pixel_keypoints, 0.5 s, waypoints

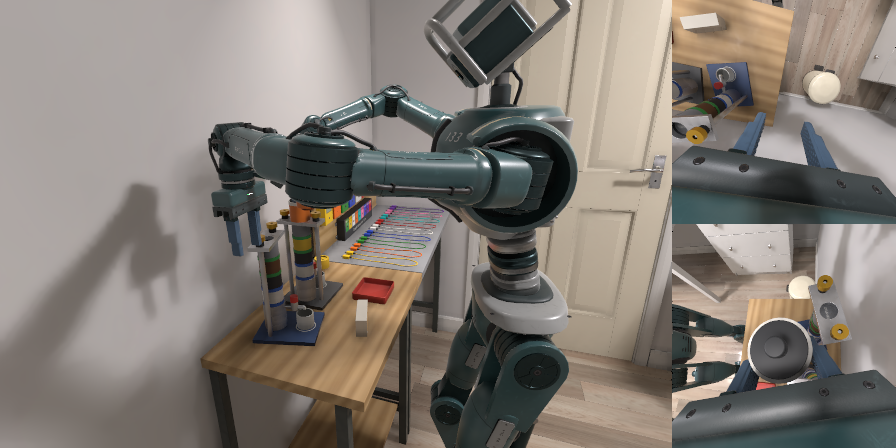R -77 -70 1020, -5 96 -28, -99 -1 14, 59. L -180 41 772, 6 95 31, -41 31 -86, 50. Base. Camera 608, -5 -95 -31

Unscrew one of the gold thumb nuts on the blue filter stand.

R508403572517459576496460573 L410436584404523588428509572 B499500500
